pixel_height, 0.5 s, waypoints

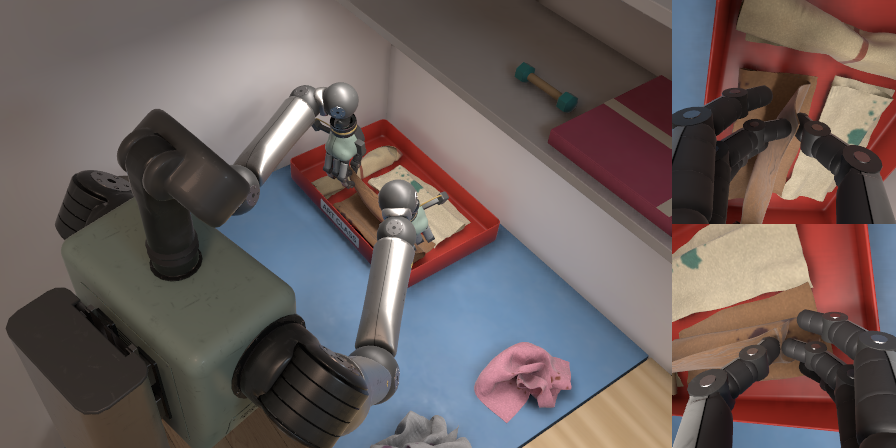R 176 1253 1170, 21 86 46, 45 33 -83, 0, tips 0 -12 146, 23 19 146, 0 6 145, -23 20 146. L 39 1239 1340, 10 99 11, 66 -15 74, 0, tips 0 13 146, 23 -18 147, 0 -2 138, -23 -20 146. Base. Camera 1349, 0 73 69, 100 -1 0

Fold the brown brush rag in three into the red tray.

R420219114516514497500t500504499i500500500m500493497r500500500 L357160133515503488500t500494498i500500500m500508496r500499500 B500500500
